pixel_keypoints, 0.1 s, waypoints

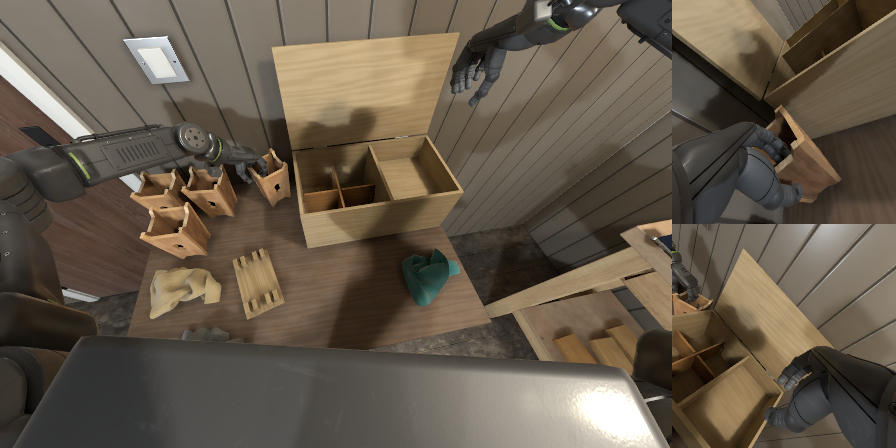R 230 -232 396, 0 53 85, -35 -79 50, 30, tips 13 18 104, 17 61 105, 4 61 105, -11 61 102, -23 63 92. L -239 -143 670, 4 51 86, -77 57 -30, 30, tips 13 -18 104, 20 -61 105, 5 -60 106, -8 -34 56, -17 -33 50. Base. Head 3 57. Camera 612, 0 -54 -84

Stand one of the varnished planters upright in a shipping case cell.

R674164499636313504620294497t500500500i501500500m500500500r500500500l499500500 L403379500411435498428420502t500500500i500500500m500500500r500500500l500500500 B500500500 E500499
